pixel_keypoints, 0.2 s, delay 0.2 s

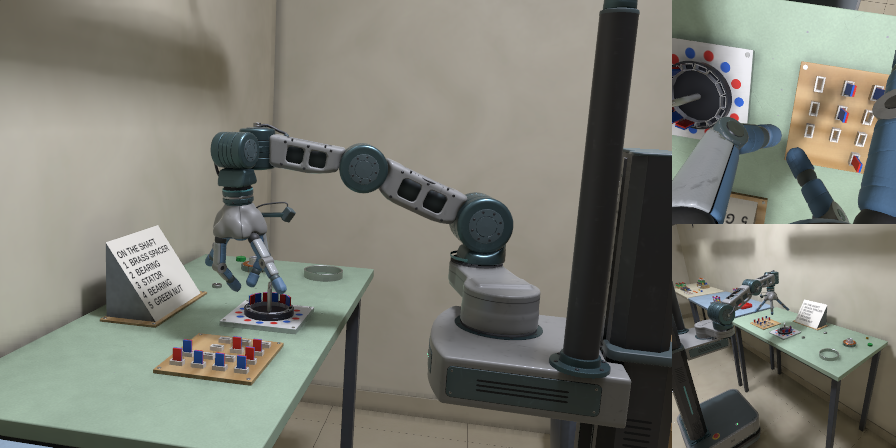R -184 113 1284, 3 97 24, -74 18 -65, 15, tips 0 -17 158, 124 0 139, 0 17 158, -124 0 138. Base. Camera 456, 5 -99 -16

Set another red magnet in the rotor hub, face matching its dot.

R404509465410596469397604459t500500500i500500500m500501500r500500500 B500500500
